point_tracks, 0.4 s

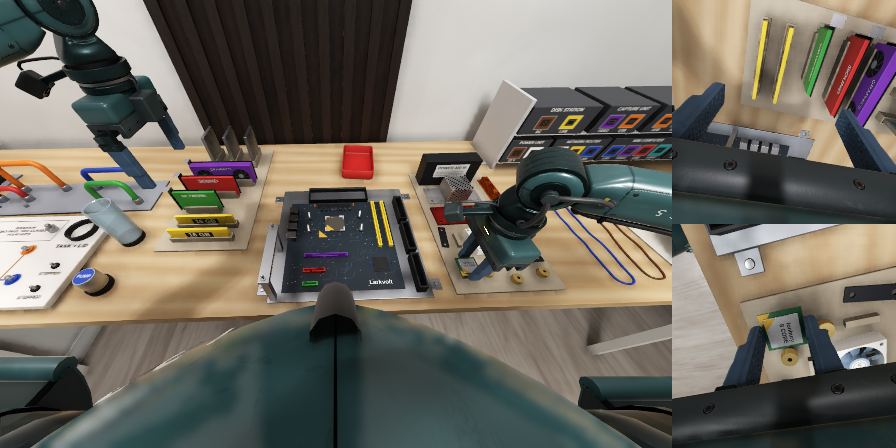R 264 78 438, 0 64 77, -5 -77 64, 39. L -318 -116 411, 0 64 76, -3 -76 64, 110. Base. Head 0 50. Camera 432, 0 -64 -77
0: (505.6, 223.6, 0.346)
1: (476.6, 276.7, 0.419)
2: (463.5, 250.1, 0.457)
10: (111.7, 87.3, 0.319)
11: (176.8, 141.0, 0.453)
12: (143.1, 182.7, 0.369)
base: (0.000, 0.000, 0.000)
head: (-0.002, 0.872)

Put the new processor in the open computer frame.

0: (453.4, 197.5, 0.355)
1: (433.8, 253.8, 0.428)
2: (425.0, 230.6, 0.465)
10: (111.8, 87.4, 0.320)
11: (176.9, 141.0, 0.453)
12: (143.1, 182.7, 0.370)
